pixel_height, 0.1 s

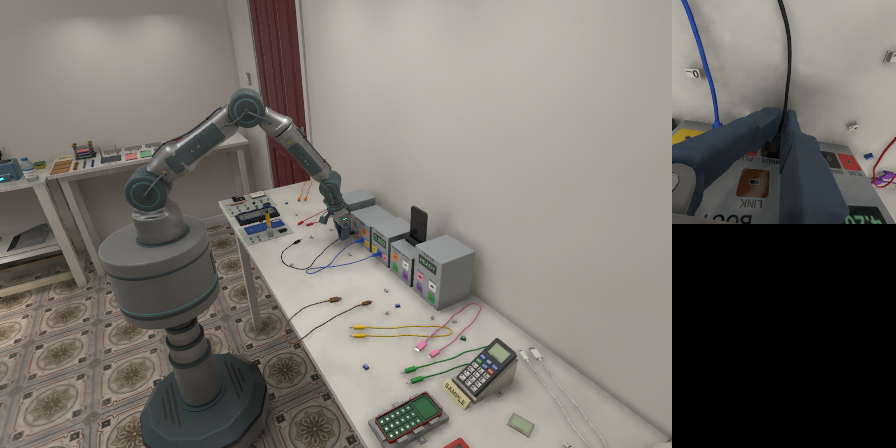R -9 752 1312, 15 97 19, -44 -11 89, 6. Base. Camera 776, -2 47 88, 100 5 0

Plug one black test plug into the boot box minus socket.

R342234028501500497519 B501500500
